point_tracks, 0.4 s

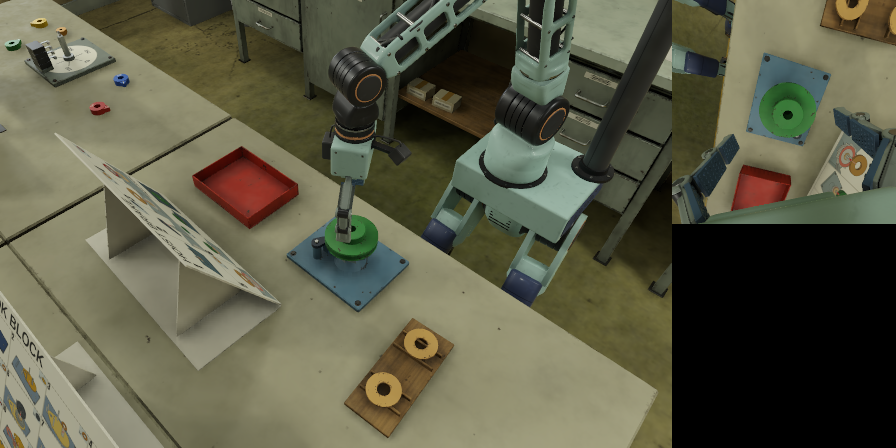R 28 -25 950, -1 67 74, -20 72 -66, 138. Base. Camera 835, 0 -67 -74
0: (352.2, 160.1, 0.862)
1: (357.0, 181.0, 1.003)
2: (342.0, 241.0, 0.898)
base: (0.000, 0.000, 0.000)

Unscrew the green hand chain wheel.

0: (353.4, 171.0, 0.867)
1: (368.5, 193.0, 1.003)
2: (331.9, 248.0, 0.907)
